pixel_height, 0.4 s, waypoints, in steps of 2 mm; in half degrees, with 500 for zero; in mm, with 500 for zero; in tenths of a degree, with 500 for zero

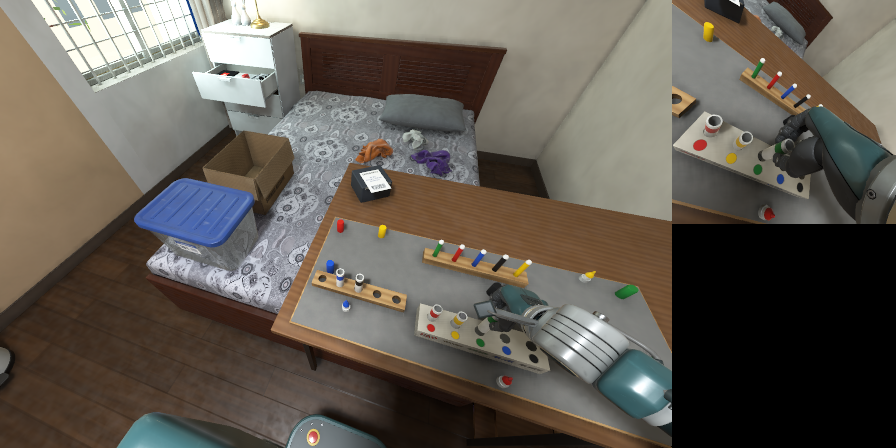R 337 543 205, 1 100 0, 37 0 93, 13, tips 15 33 124, 24 61 125, 6 61 125, -10 43 56, -22 42 51. Base. Camera 1446, 0 75 66, 100 0 0

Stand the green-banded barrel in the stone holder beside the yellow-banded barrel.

R487323438500500500487t501511497i499495498m500495498r500500500l500500500 B500500500
